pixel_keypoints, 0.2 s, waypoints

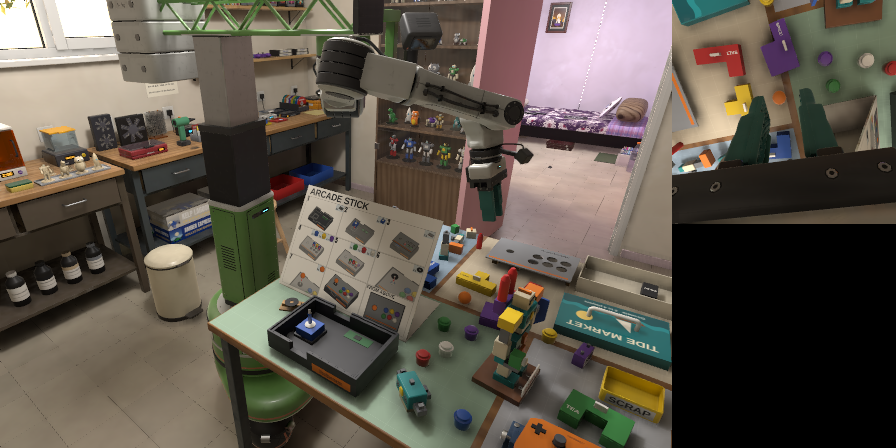R 360 -25 953, 20 94 27, -65 33 -68, 30. Base. Camera 686, -1 -90 -43

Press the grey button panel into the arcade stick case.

R665399528672469529664479530
